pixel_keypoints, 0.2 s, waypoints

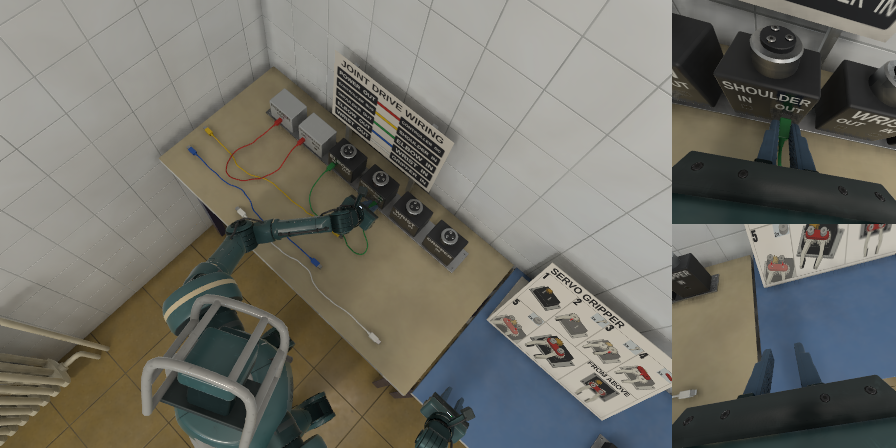R 314 461 1261, 46 -22 86, 72 65 -22, 30. L 115 -59 1537, 47 -25 84, 73 65 -22, 15. Base. Camera 2262, 3 -35 -93

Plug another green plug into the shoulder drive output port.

R604795500 L519482501538473502533467500 B500500500
